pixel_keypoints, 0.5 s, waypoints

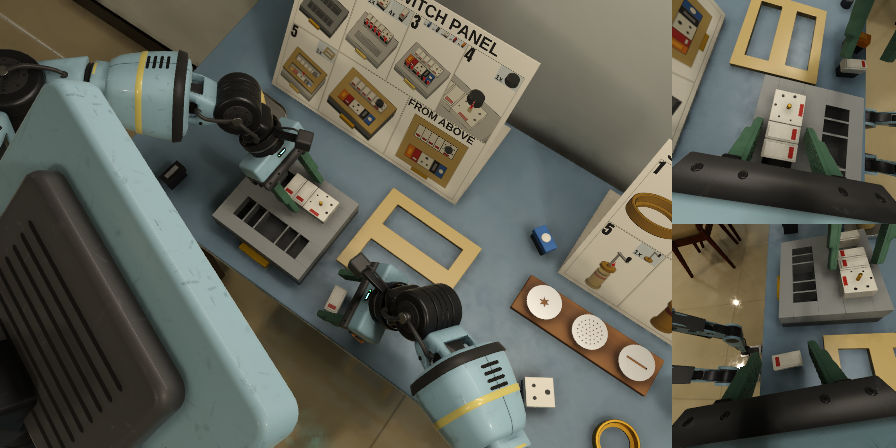R 1 115 1040, -59 -2 81, 45 -84 31, 65. L -55 -57 1103, 44 59 68, -61 75 -26, 57. Base. Camera 1082, -1 -34 -94

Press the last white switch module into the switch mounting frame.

R547624525489644523511577522 L432379500 B500500500
